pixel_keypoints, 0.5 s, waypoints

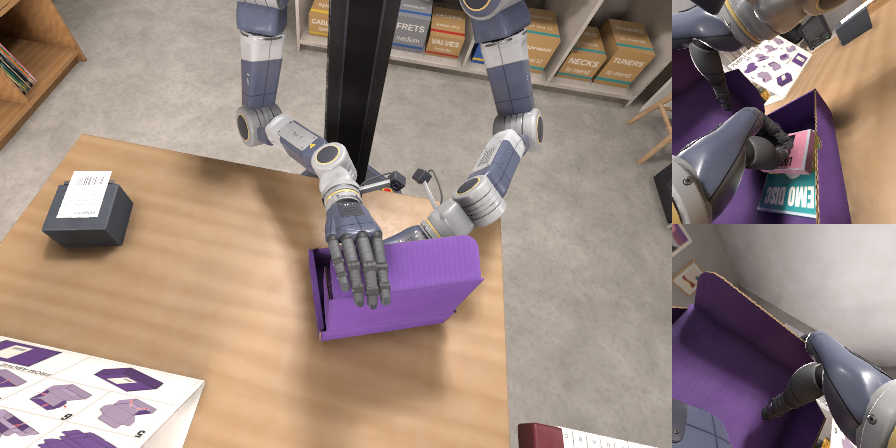R 50 96 525, 12 99 -6, 12 -7 -99, 96, tips 15 -9 124, 21 105 124, 4 104 126, -12 102 122, -29 105 102. L 69 98 707, -37 61 70, 80 -18 58, 0, tips 14 -48 122, 21 -54 126, 4 -50 125, -13 -51 122, -28 -53 109. Base. Camera 1475, 5 -50 -86

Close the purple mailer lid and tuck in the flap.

R528423341525540412542580429t500511503i500492503m500494500r500496500l500499501 L564523505538574506531578506t503487494i499513495m501505497r500500500l500500500 B500500500
